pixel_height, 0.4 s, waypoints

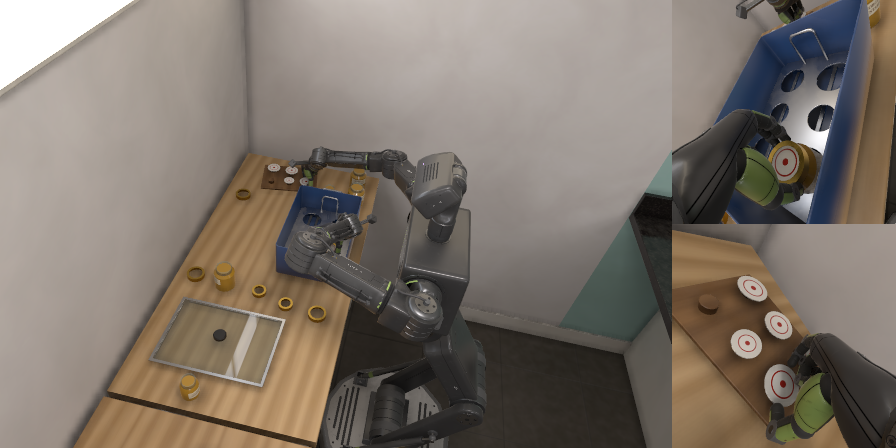R -7 1326 1686, 0 100 0, -29 0 96, 33, tips 15 14 109, 15 80 110, 6 44 74, -10 40 66, -21 39 60. L 91 1247 1230, -1 100 0, 55 0 -84, 51, tips 14 -13 124, 24 -78 125, 6 -79 126, -10 -43 56, -22 -42 51. Base. Camera 1348, 6 68 73, 100 -9 0

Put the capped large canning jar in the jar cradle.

R305181021t500500500i500500500m500500501r500500500l500500500 L329247100500501500488t500501500i500499500m500499500r500500500l500500500 B500500500
